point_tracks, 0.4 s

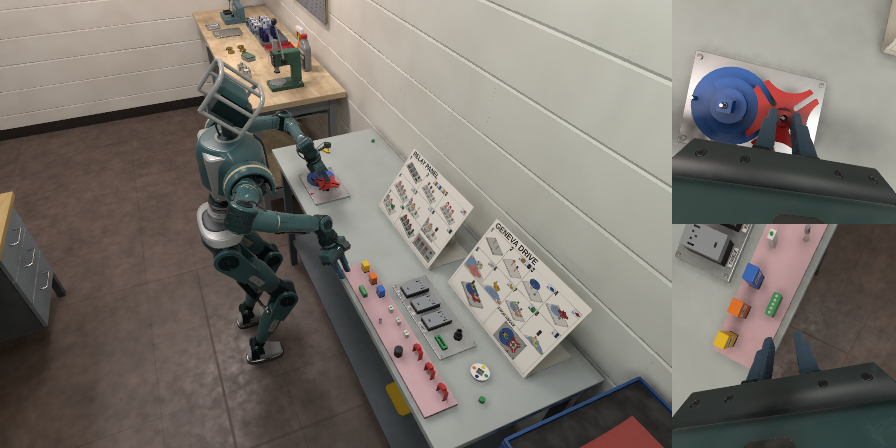R 29 170 1580, 38 81 44, -51 58 -64, 28. L -43 -211 2028, 41 56 72, 37 62 -69, 19. Base. Camera 1270, -1 -75 -66
0: (330.2, 244.1, 1.527)
1: (346.5, 266.8, 1.595)
2: (339.8, 275.6, 1.565)
10: (313.7, 158.7, 1.942)
11: (327.0, 178.7, 2.015)
12: (323.9, 173.9, 2.042)
base: (0.000, 0.000, 0.000)

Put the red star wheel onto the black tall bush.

10: (313.8, 162.2, 1.954)
11: (326.3, 180.7, 2.033)
12: (324.7, 178.3, 2.047)
